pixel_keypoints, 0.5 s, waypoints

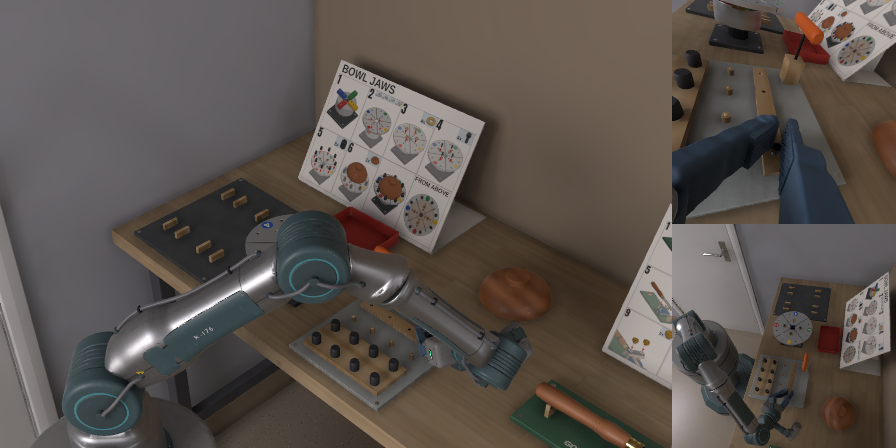R 175 200 1723, -35 -9 93, 91 -25 32, 8. Base. Camera 1202, -1 -81 -59

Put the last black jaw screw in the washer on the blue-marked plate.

R617655494582638495591633494 B500500500
